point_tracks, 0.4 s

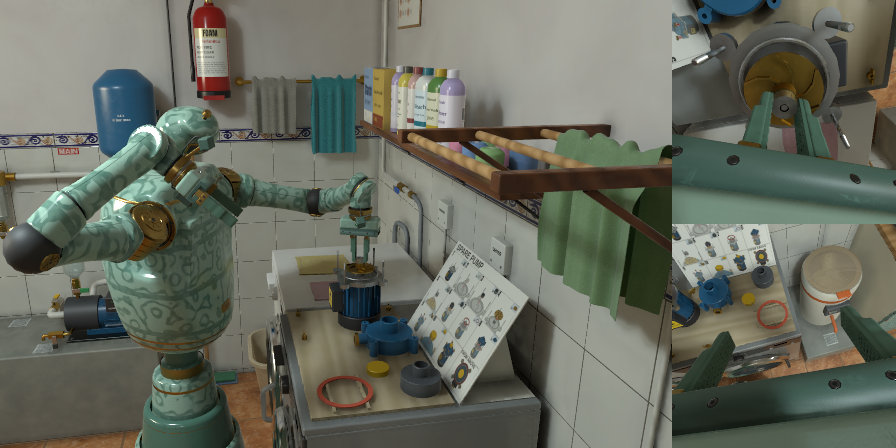R -211 -19 1192, 75 64 18, 7 19 -98, 110. L 71 98 1703, 0 96 29, -97 -7 25, 23. Base. Camera 797, 0 -96 -28
0: (186.1, 175.8, 1.170)
1: (235.4, 208.8, 1.255)
2: (228.9, 219.8, 1.128)
10: (359.3, 217.1, 1.668)
11: (351.8, 255.6, 1.708)
12: (366.2, 256.9, 1.698)
base: (0.000, 0.000, 0.000)

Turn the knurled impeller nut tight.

0: (186.2, 175.9, 1.170)
1: (235.5, 208.8, 1.255)
2: (229.0, 219.8, 1.128)
10: (359.6, 217.2, 1.669)
11: (349.9, 256.4, 1.703)
12: (368.4, 256.3, 1.703)
